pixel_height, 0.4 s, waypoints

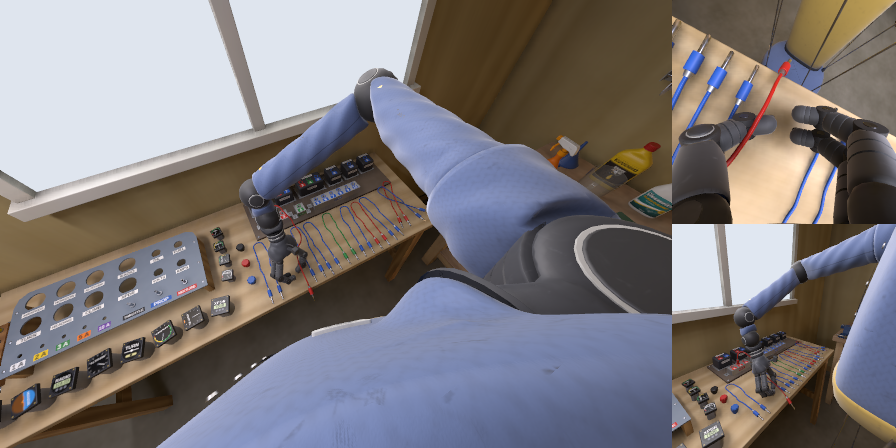R -157 828 307, 25 87 -42, -63 -18 -75, 16, tips 0 -20 158, 15 18 160, -15 18 160. Base. Head -24 57. Camera 856, 0 84 55, 100 0 0

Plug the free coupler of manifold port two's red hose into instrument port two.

R294273030501500500500t500500501i500500500m500500500 B500500500 E501500
